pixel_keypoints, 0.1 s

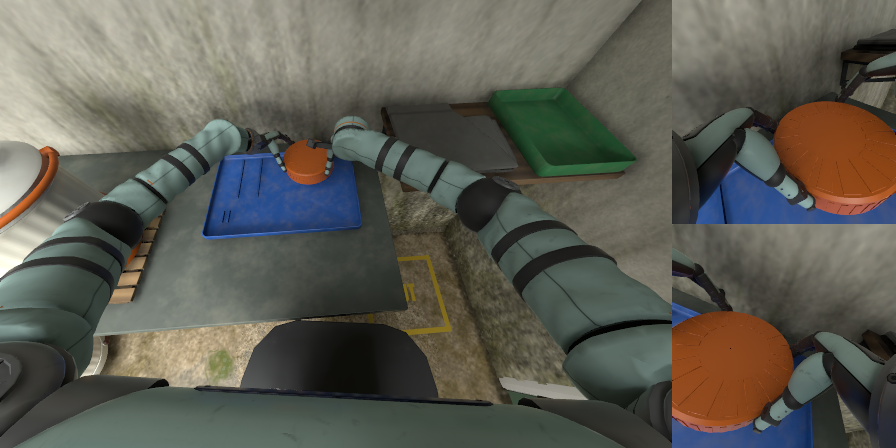R -22 -193 672, -33 42 84, 15 -86 49, 81, tips 8 -13 102, 14 91 103, 3 91 105. L -139 -207 682, 58 47 66, -14 86 -49, 81, tips 8 14 101, 14 -91 103, 3 -90 105. Base. Camera 1339, 0 -50 -87

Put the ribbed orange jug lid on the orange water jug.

R509334431491405442495371440t509502502i506499500m500500500 L423333433453400440461367438t510494503i506503501m500500500 B500500500
